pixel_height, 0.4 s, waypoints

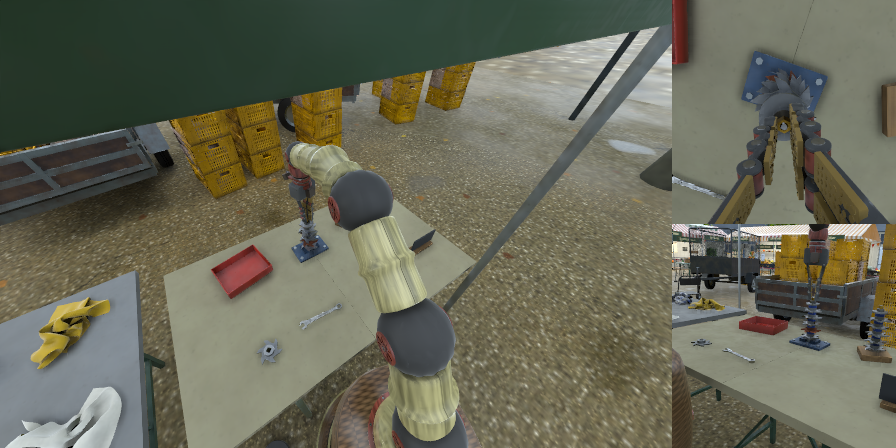R -120 642 672, 0 100 1, 58 0 82, 12. Base. Camera 856, 0 71 70, 100 0 0

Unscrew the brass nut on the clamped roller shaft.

R305216214500432500488 B500500500
